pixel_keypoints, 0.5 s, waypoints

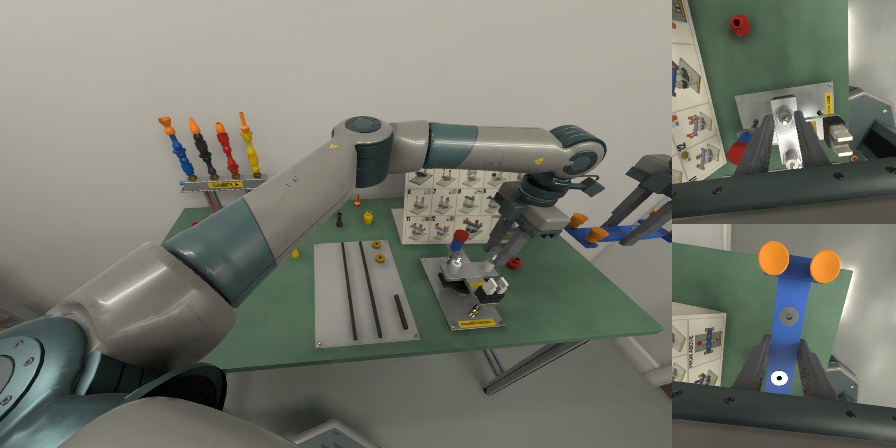R 658 21 540, 0 74 67, 7 67 -74, 37. L 384 72 559, 1 74 67, 8 67 -74, 31. Base. Head 26 42. Camera 578, 0 -74 -67

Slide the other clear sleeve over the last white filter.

R830447497771502490790522506 L682488501662555506651535496 B500500500
